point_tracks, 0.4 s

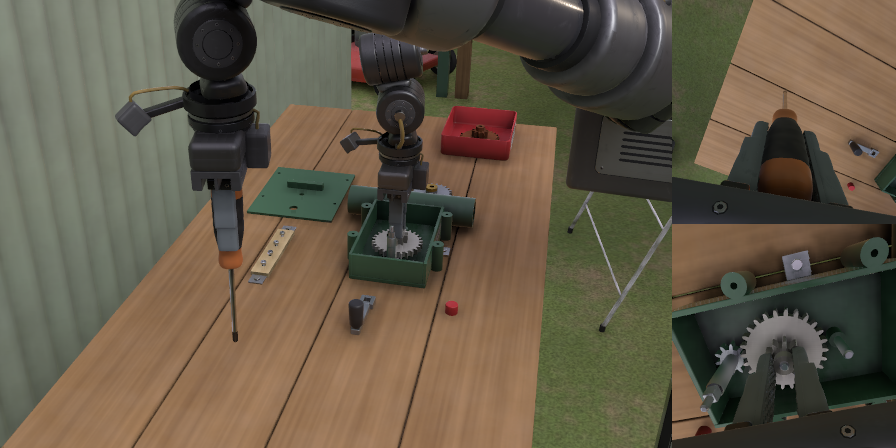R 99 4 1342, 1 87 49, 24 -48 85, 17. L -109 6 863, 1 87 49, 3 -49 87, 29. Base. Camera 721, -1 -87 -49
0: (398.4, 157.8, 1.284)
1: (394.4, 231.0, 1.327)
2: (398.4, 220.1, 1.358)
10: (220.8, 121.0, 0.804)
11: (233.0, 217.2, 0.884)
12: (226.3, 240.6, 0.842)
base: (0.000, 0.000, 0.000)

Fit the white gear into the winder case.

0: (398.2, 161.1, 1.287)
1: (395.1, 231.4, 1.337)
2: (397.3, 225.5, 1.354)
10: (220.9, 120.6, 0.804)
11: (231.3, 223.4, 0.872)
12: (228.5, 233.1, 0.854)
